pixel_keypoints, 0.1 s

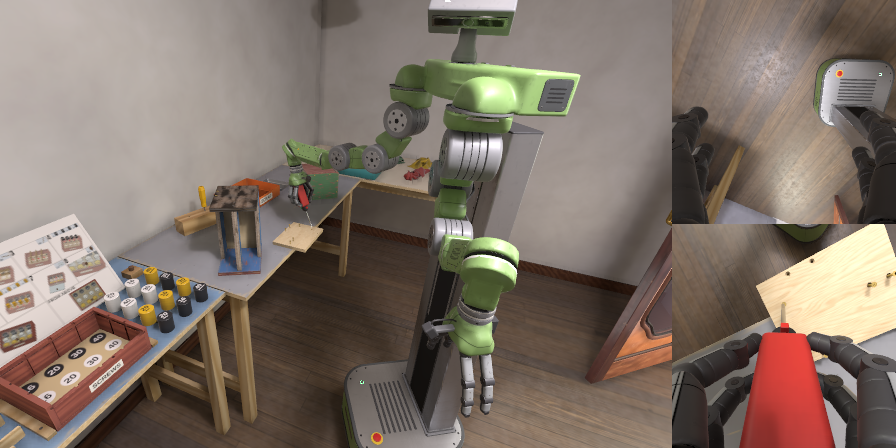R -158 -104 1626, 15 91 40, -70 38 -60, 34, tips 19 -24 145, 18 27 146, -18 24 145, -18 -25 145. L 233 288 666, -5 88 47, -17 -47 87, 126, tips 18 74 147, 18 -74 147, -18 -74 147, -18 74 147. Base. Camera 1620, 5 -88 -47

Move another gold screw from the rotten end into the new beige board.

R463425491469459491464463497t499537480i500447466m500448465r500552466 L633652499 B500500500
